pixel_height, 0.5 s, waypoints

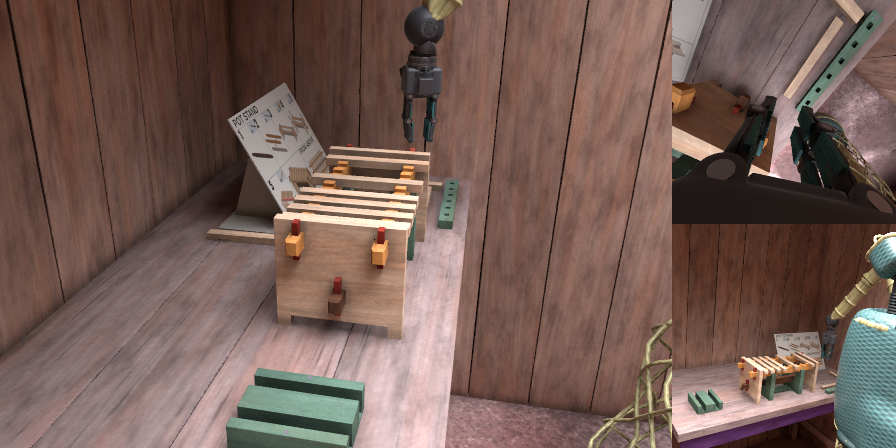R 189 398 1439, 0 100 0, 100 0 9, 31. Base. Camera 621, 0 40 92, 100 0 0

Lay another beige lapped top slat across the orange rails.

R424171102501532499500 B500500500
